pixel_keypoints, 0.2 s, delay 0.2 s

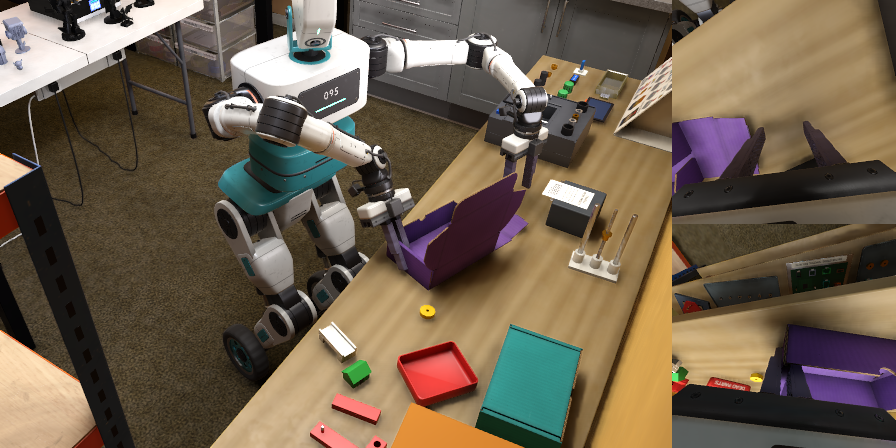R 163 93 1509, 33 92 19, 79 -38 48, 9. L 485 -96 1715, 3 80 60, 79 -39 48, 70. Base. Camera 1064, 2 -76 -65

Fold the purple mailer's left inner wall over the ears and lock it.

R551488500564561502571555499 L683393503 B500500500
